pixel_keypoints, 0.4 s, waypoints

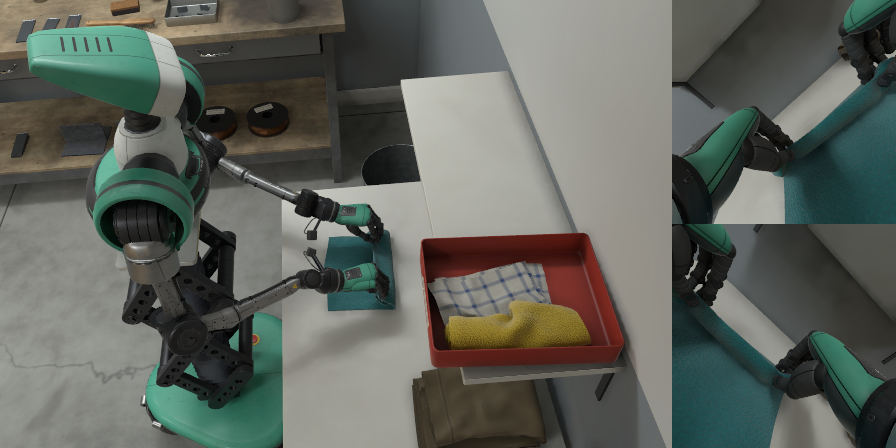R 117 169 1741, 55 51 67, 80 -55 -24, 5, tips 16 33 125, 21 53 126, 3 52 127, -13 47 121, -27 49 110. L 110 40 1856, 55 58 60, -83 26 50, 3, tips 17 -36 126, 22 -53 126, 4 -54 127, -12 -48 122, -28 -49 110. Base. Camera 2241, -6 -67 -74

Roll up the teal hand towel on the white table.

R508569507533600505538595505t500519494i499488496m501493496r500499500l500500500 L505489507529525504533523506t500480493i498511496m501506497r500501500l500500500 B500500500
